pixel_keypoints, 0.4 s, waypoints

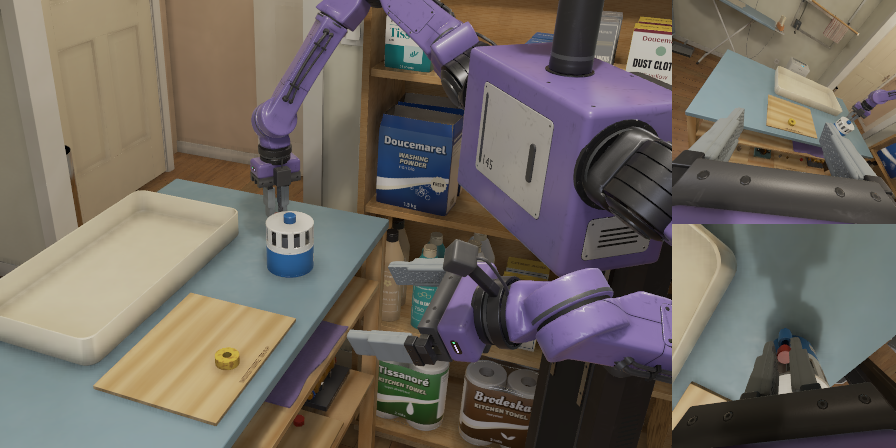R -128 -28 1571, -2 88 47, 89 -20 41, 18. L 51 89 786, -79 3 61, 45 -64 62, 94. Base. Camera 805, 2 -89 -46

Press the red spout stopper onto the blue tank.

R440419507437496509445493504 L648629500 B500500500
